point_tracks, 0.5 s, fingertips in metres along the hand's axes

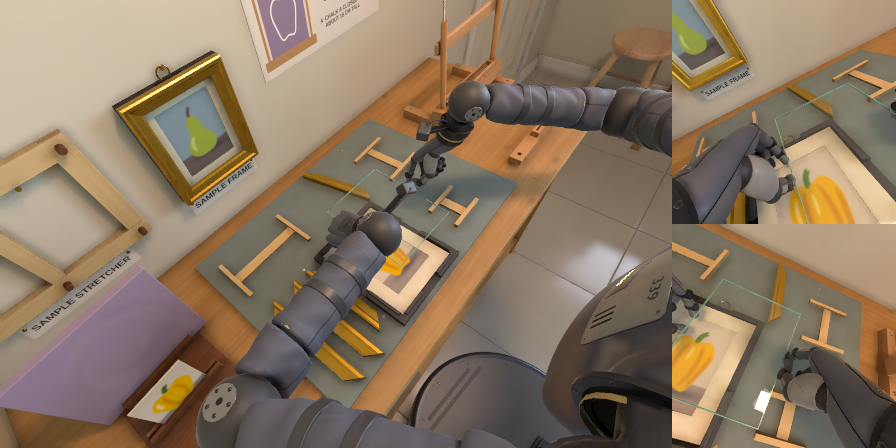R 220 -78 789, 22 87 44, -53 -27 80, 0, tips 33 78 94, 28 105 123, 5 40 64, -10 37 58, -22 38 55. L 52 33 759, 27 41 87, 74 49 -46, 7, tips 13 -31 124, 15 -62 125, 6 -44 75, -10 -40 66, -22 -39 59. Base. Camera 691, -11 -59 -80
0: (424.0, 139.0, 0.736)
1: (432.8, 190.3, 0.781)
2: (426.3, 188.6, 0.797)
3 thumb: (0.033, 0.078, 0.094)
4 index: (0.028, 0.105, 0.123)
5 middle: (0.005, 0.040, 0.064)
6 ring: (-0.010, 0.037, 0.058)
7 little: (-0.022, 0.038, 0.055)
10: (345.0, 214.8, 0.654)
11: (362.7, 240.8, 0.753)
12: (353.5, 234.7, 0.765)
13 thumb: (0.013, -0.031, 0.124)
14 index: (0.015, -0.062, 0.125)
15 middle: (0.006, -0.044, 0.075)
16 ring: (-0.010, -0.040, 0.066)
17 little: (-0.022, -0.039, 0.059)
base: (0.000, 0.000, 0.000)

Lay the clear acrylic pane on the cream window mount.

0: (429.2, 170.1, 0.693)
1: (439.8, 221.5, 0.740)
2: (431.6, 220.1, 0.754)
3 thumb: (0.033, 0.078, 0.095)
4 index: (0.034, 0.106, 0.122)
10: (342.1, 257.2, 0.605)
11: (361.7, 278.8, 0.704)
12: (352.3, 271.8, 0.715)
13 thumb: (0.021, -0.032, 0.124)
14 index: (0.015, -0.061, 0.125)
15 middle: (0.006, -0.043, 0.075)
17 little: (-0.021, -0.039, 0.059)
